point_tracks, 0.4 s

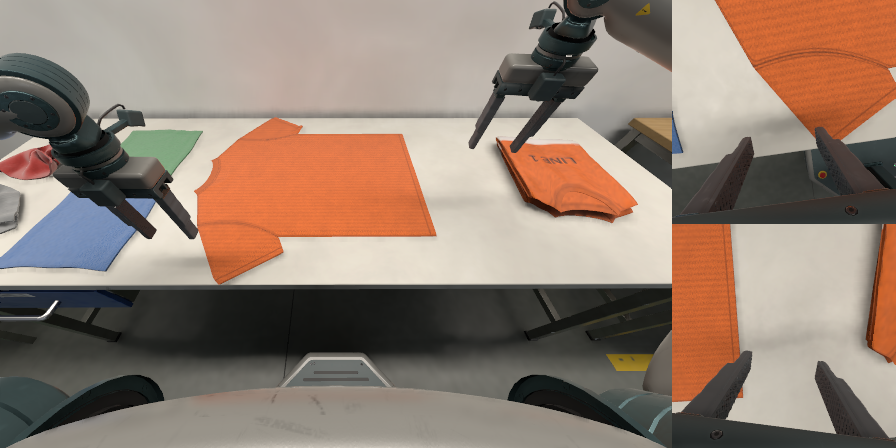R 361 -184 511, 4 52 85, 98 14 -13, 79. L -340 15 459, -1 62 79, 100 1 0, 77. Base. Head 0 52. Camera 1287, 0 -61 -79
0: (531.0, 87.9, 0.408)
1: (470.6, 140.4, 0.517)
2: (517.2, 144.6, 0.504)
10: (126.5, 186.8, 0.365)
11: (192.7, 230.5, 0.459)
12: (145.3, 230.1, 0.459)
base: (0.000, 0.000, 0.000)
head: (0.000, 0.907)

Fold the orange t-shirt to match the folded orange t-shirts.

0: (492.2, 129.7, 0.420)
1: (444.7, 176.2, 0.521)
2: (481.7, 178.3, 0.516)
10: (162.8, 200.1, 0.379)
11: (216.4, 239.7, 0.473)
12: (178.2, 239.6, 0.474)
base: (0.000, 0.000, 0.001)
